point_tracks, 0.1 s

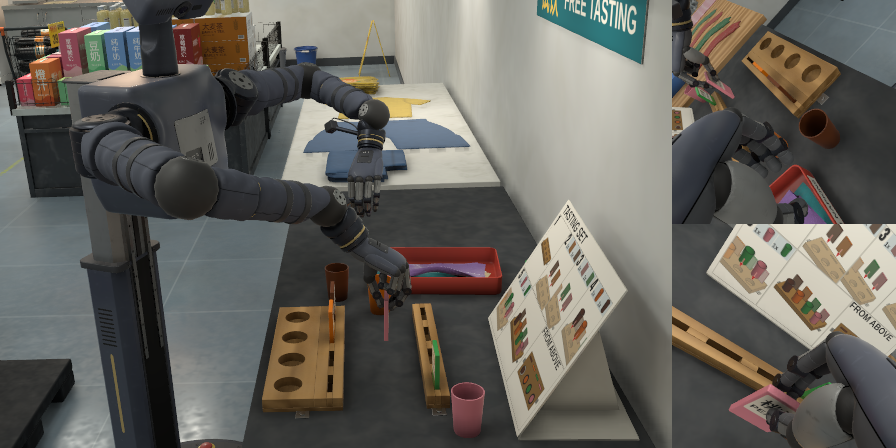R 96 145 1495, 4 94 34, 100 -1 -10, 3, tips 15 36 124, 24 54 125, 6 54 125, -10 42 56, -22 41 51. L 54 -37 1847, 4 94 35, 26 -34 90, 34, tips 15 -22 124, 21 -71 125, 4 -71 125, -12 -72 122, -28 -73 109. Base. Camera 785, -4 -94 -35
0: (385.1, 240.7, 1.453)
1: (380.2, 300.4, 1.496)
2: (392.6, 300.4, 1.494)
3: (0.015, 0.036, 0.124)
4: (0.024, 0.054, 0.125)
5: (0.006, 0.054, 0.125)
6: (-0.010, 0.042, 0.056)
7: (-0.022, 0.041, 0.051)
10: (357.2, 156.7, 1.805)
11: (361.2, 203.1, 1.871)
12: (355.8, 210.6, 1.823)
13: (0.015, -0.022, 0.124)
14: (0.021, -0.071, 0.125)
15: (0.004, -0.071, 0.125)
16: (-0.012, -0.072, 0.122)
17: (-0.028, -0.073, 0.109)
base: (0.000, 0.000, 0.000)

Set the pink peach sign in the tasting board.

0: (377.2, 246.9, 1.428)
1: (373.1, 307.5, 1.470)
2: (383.9, 307.5, 1.468)
3: (0.017, 0.052, 0.118)
4: (0.022, 0.046, 0.122)
5: (0.006, 0.047, 0.122)
7: (-0.021, 0.041, 0.051)
10: (357.0, 156.7, 1.805)
11: (361.0, 203.1, 1.871)
12: (355.6, 210.7, 1.823)
13: (0.015, -0.023, 0.124)
16: (-0.012, -0.071, 0.122)
17: (-0.028, -0.074, 0.109)
